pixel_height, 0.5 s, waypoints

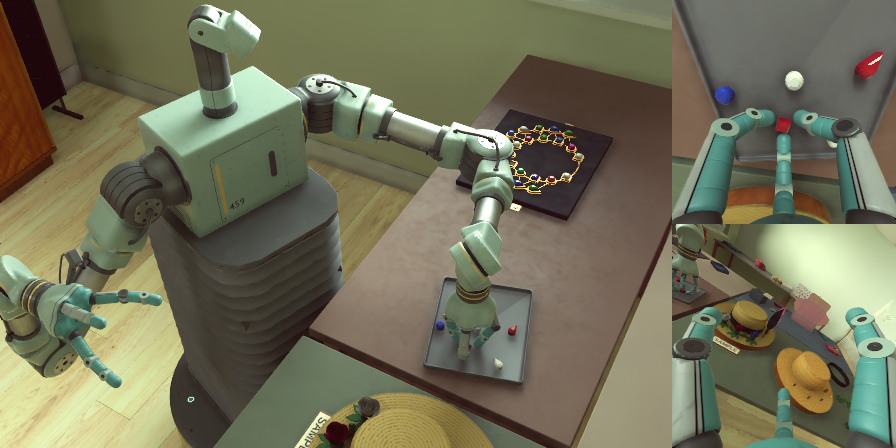R -389 929 765, 90 7 -44, -44 -5 -90, 142, tips 0 -82 147, 71 41 147, -71 41 147. L 188 1203 935, 0 100 0, 98 0 19, 26, tips 0 21 147, 18 -10 147, -18 -11 147. Base. Camera 1222, -4 68 73, 100 6 0

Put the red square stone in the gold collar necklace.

R123333293500500500500 L466344017500500500475t500491500i492505500m507505500 B500500500
